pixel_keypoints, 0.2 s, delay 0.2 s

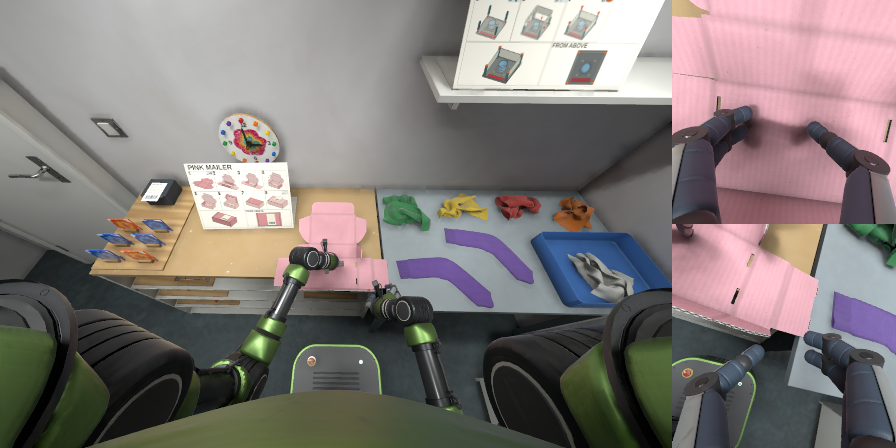R 164 253 816, 10 -3 99, 88 -46 -11, 44, tips 0 -31 145, 12 30 146, -12 30 146. L -38 170 928, -4 28 96, 100 0 5, 62, tips 0 34 144, 12 -42 147, -12 -47 145. Base. Camera 1687, 0 -55 -83

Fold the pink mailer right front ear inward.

R550615537537608530555598532t500500500i500500500m500500500 L490558512502562510479563510t500508501i500500500m500505501
